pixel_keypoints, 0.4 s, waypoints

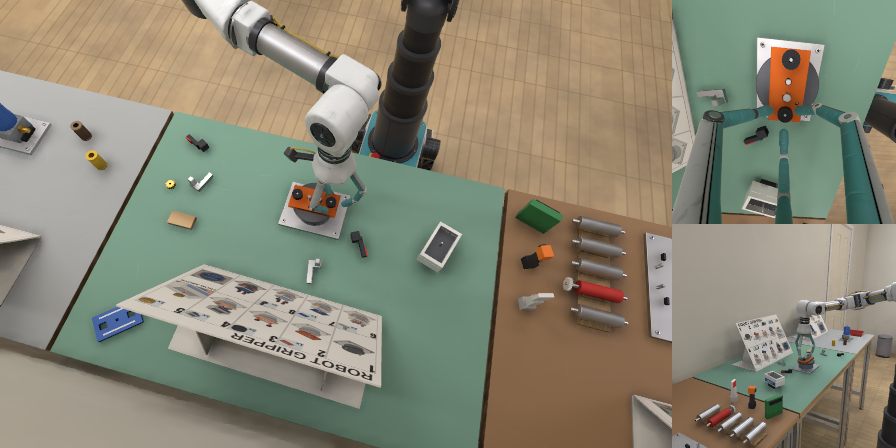R -7 -51 884, -2 39 92, 63 -71 31, 38, tips 0 -26 199, 22 13 200, -22 12 199. Base. Camera 875, 2 -39 -92

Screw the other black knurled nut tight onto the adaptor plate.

R497428507493486503500449510t500501500i500500500m499500500 B500500500
